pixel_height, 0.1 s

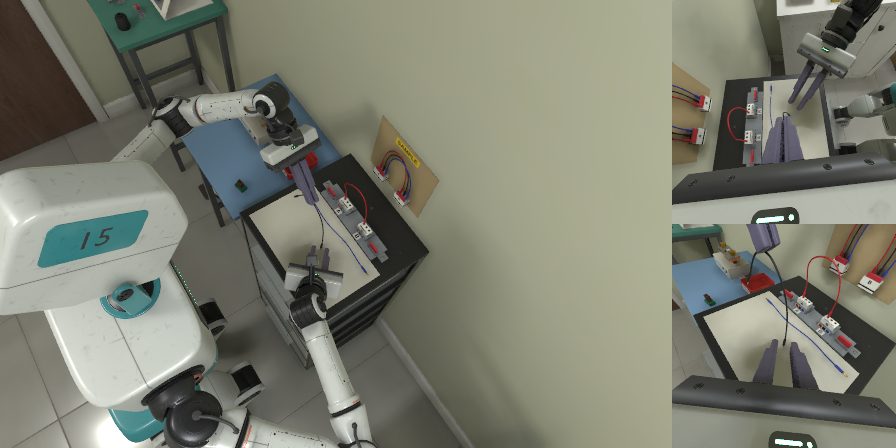R 47 1068 418, 11 65 75, 99 3 -17, 23. L 20 944 512, 36 82 -44, -77 0 -63, 3. Base. Camera 1128, 8 90 42, 100 -8 0

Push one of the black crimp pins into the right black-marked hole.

R319251058500500500497 L311197184500500500503 B500500500
